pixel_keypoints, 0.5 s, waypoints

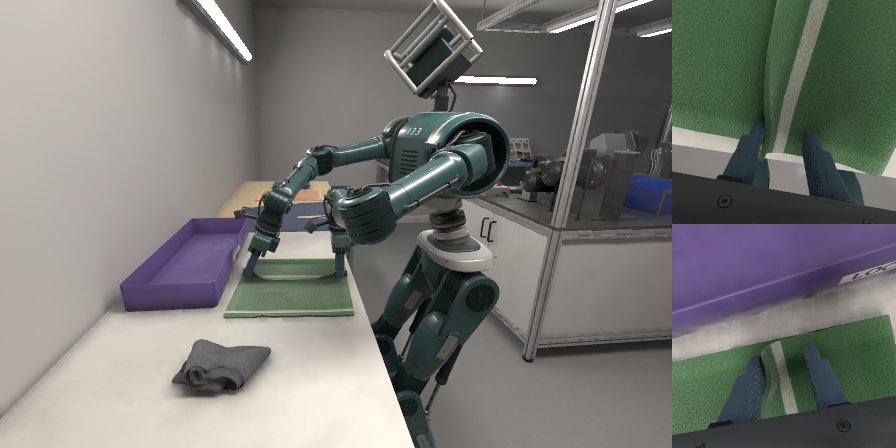R -241 125 914, -43 87 25, -5 -30 95, 38. L 10 129 923, -1 96 30, -6 -30 95, 37. Base. Camera 1276, 1 -95 -30

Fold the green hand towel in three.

R428499489409563484414548494 L503494490501549495503563485 B500500500
